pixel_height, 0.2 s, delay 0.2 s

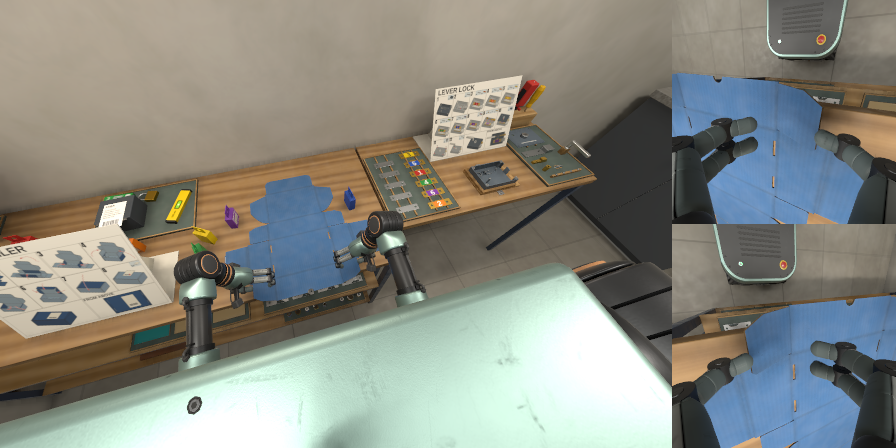R 44 719 278, -36 93 -10, -90 -37 -23, 58, tips 0 -40 134, 12 34 134, -12 34 134. L -238 718 202, 36 93 10, -90 37 -24, 57, tips 0 40 134, 12 -34 134, -12 -34 134. Base. Camera 771, 0 86 51, 100 0 0

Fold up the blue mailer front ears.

R337261086493500526489t500511497i500501500m500501500 L271278086507500474490t500490498i500500500m500500500 B500500500
